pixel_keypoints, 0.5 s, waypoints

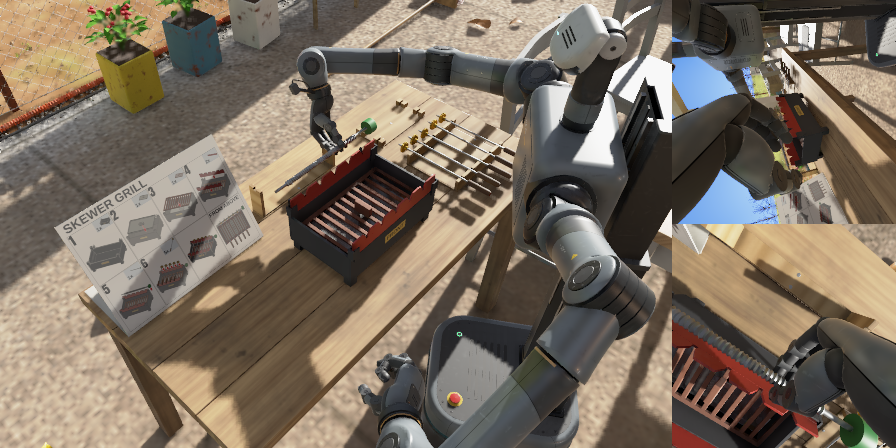R 3 -204 1545, 60 79 -13, -36 41 84, 9, tips 17 31 124, 24 57 125, 6 56 125, -13 56 121. L 68 263 989, -55 -5 83, -72 54 -44, 34, tips 17 -22 123, 26 -72 125, 6 -72 125, -13 -40 66. Base. Camera 1165, -1 -68 -73

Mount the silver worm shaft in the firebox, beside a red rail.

R476339504504385503501392498t501514496i499491497m500494498r500498499 L587762500527748499551713501t500501500i500500500m500500499r500500500 B500500500
